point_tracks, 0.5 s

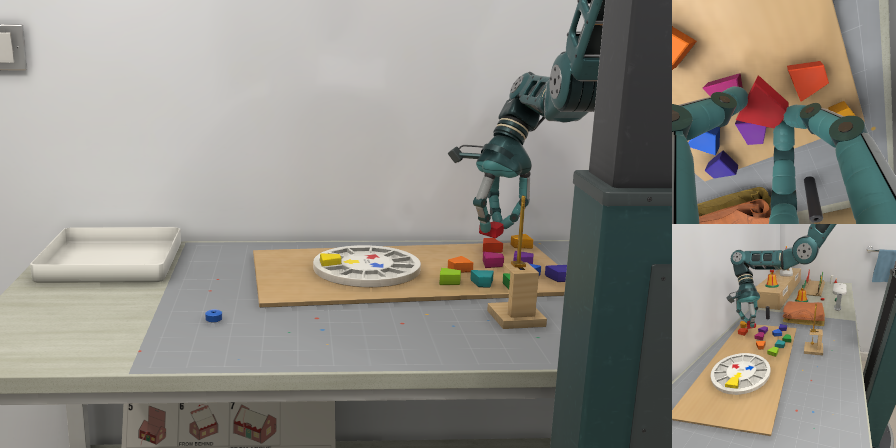R 311 -8 1551, 0 95 30, 75 -20 63, 24, tips 0 -42 153, 8 5 153, -8 5 153. Base. Camera 497, 1 -96 -28
0: (503.3, 156.9, 1.515)
1: (492.1, 221.3, 1.538)
2: (506.5, 216.8, 1.565)
3: (0.000, -0.042, 0.153)
4: (0.008, 0.005, 0.153)
5: (-0.008, 0.005, 0.153)
base: (0.000, 0.000, 0.000)

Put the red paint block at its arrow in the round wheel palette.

0: (458.3, 157.0, 1.507)
1: (458.3, 221.4, 1.532)
2: (452.9, 216.7, 1.559)
3: (0.000, -0.029, 0.151)
4: (0.002, 0.001, 0.149)
5: (-0.003, 0.002, 0.151)
